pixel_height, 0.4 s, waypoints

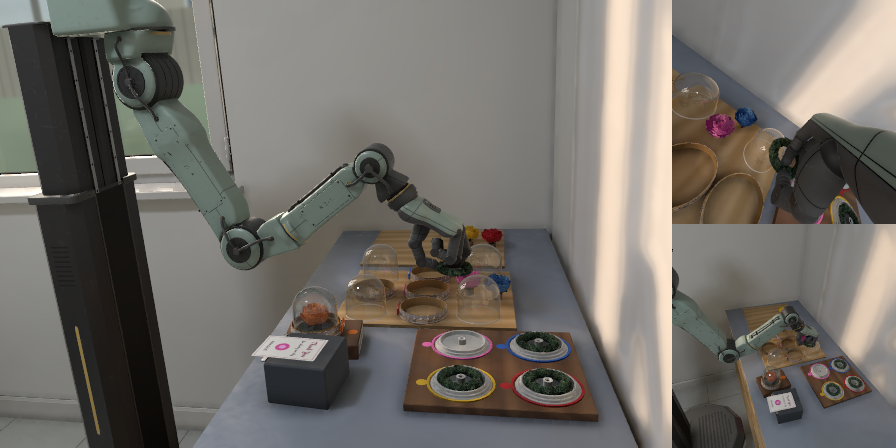R 184 432 1137, 0 100 1, 97 0 -24, 2, tips 22 40 129, 24 69 131, 8 54 78, -13 50 69. Base. Camera 550, -2 27 96, 100 8 0

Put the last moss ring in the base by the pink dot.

R444290117499517501498t500504499i501496498m500500500r500500500 B500500500
